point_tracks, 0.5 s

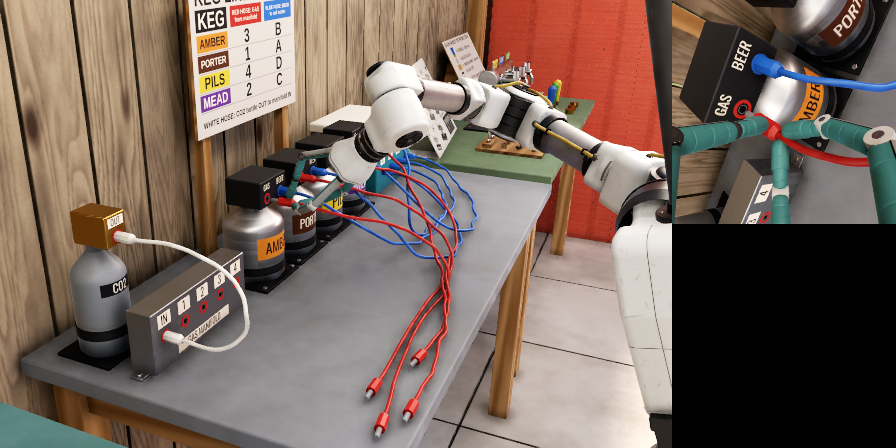R -71 -37 1317, -61 45 65, 54 84 -8, 13, tips 0 -23 200, 8 0 195, -7 0 195. Base. Camera 643, 0 -93 -37
0: (336.1, 172.1, 1.239)
1: (292.7, 196.4, 1.318)
2: (301.9, 210.9, 1.316)
3: (0.000, -0.023, 0.200)
4: (0.008, 0.000, 0.195)
5: (-0.007, 0.000, 0.195)
base: (0.000, 0.000, 0.000)

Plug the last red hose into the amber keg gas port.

0: (332.9, 171.3, 1.240)
1: (290.6, 195.8, 1.321)
2: (299.5, 209.9, 1.318)
3: (0.000, -0.022, 0.199)
4: (-0.006, -0.004, 0.190)
5: (0.007, -0.003, 0.190)
